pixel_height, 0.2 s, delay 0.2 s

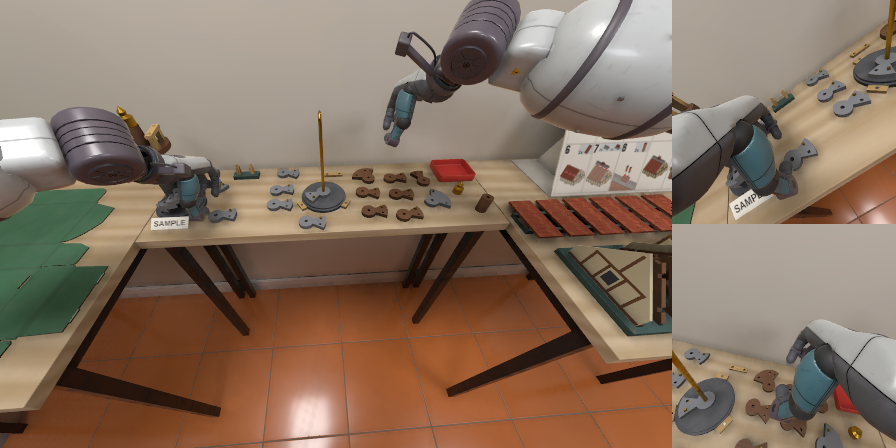R 124 269 542, -31 95 3, 8 -1 100, 27, tips 25 25 133, 25 91 135, 9 55 93. L -311 390 427, 1 100 2, -2 2 -100, 27, tips 24 -25 135, 24 -91 136, 8 -54 92. Base. Camera 433, 0 73 68, 100 0 0

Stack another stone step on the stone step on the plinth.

R386135164500500500501t500500500i500501500m500500500 L210206037500500501499t500499498i500501499m500499501
